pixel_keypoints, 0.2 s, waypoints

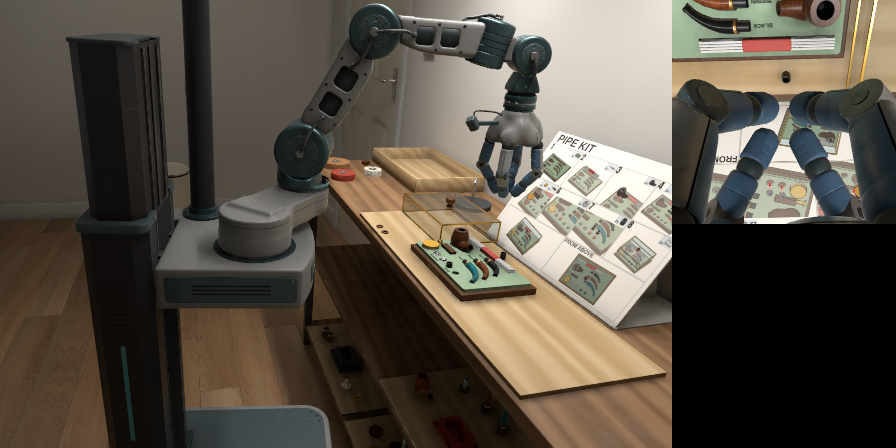R 352 -76 1048, -3 93 38, 51 -31 80, 19, tips 0 -18 157, 19 0 157, 0 19 157, -19 0 157. Base. Camera 474, 6 -93 -37

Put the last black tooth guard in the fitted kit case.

R682370511668458507674450512t500500500i500500500m500500500r500500500 B500500500
